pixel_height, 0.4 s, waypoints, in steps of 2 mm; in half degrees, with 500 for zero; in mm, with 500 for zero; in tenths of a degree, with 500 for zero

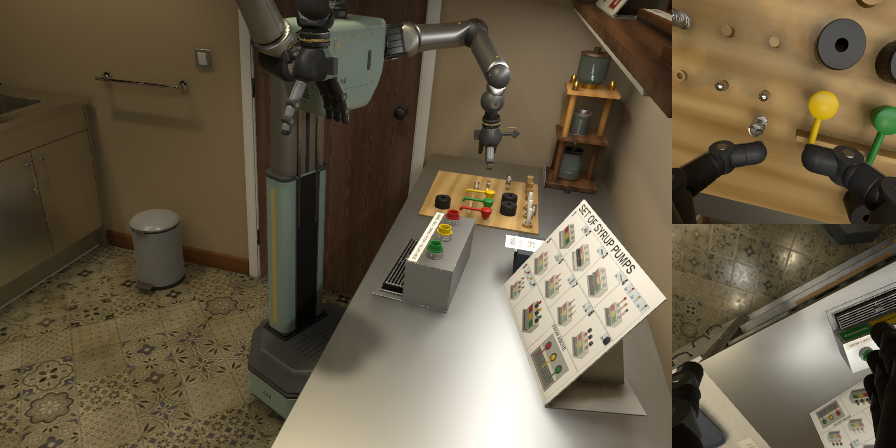R -36 306 1095, 0 100 0, 67 0 74, 126, tips 0 -75 145, 23 74 147, 0 74 147, -23 74 147. L 555 642 1789, 11 99 6, -18 8 -98, 24, tips 0 22 129, 23 -102 129, 0 -20 131, -23 -103 129. Base. Camera 1626, 2 44 90, 100 -3 0

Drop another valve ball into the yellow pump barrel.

R313119660 L489173461501475510499t500500500i500500500m500501500r500501500 B500500500
